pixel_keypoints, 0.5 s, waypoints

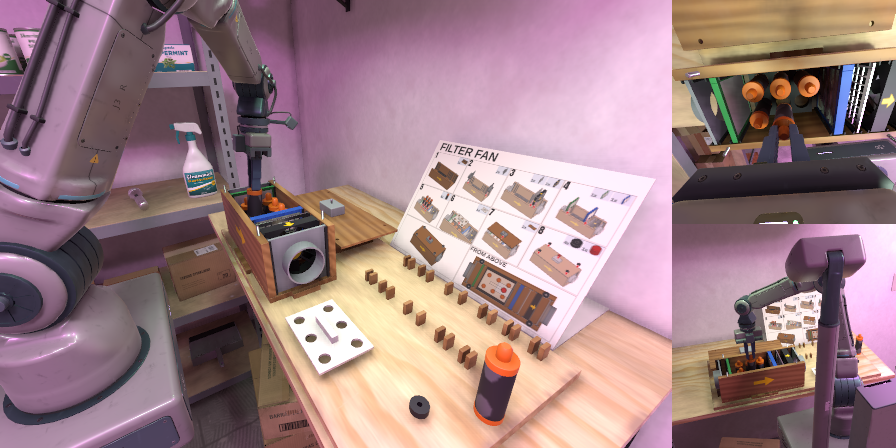R -196 -97 743, -8 93 36, 49 35 -80, 15. Base. Camera 416, -4 -90 -42

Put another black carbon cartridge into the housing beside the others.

R421386523420458514422462530 B500500500
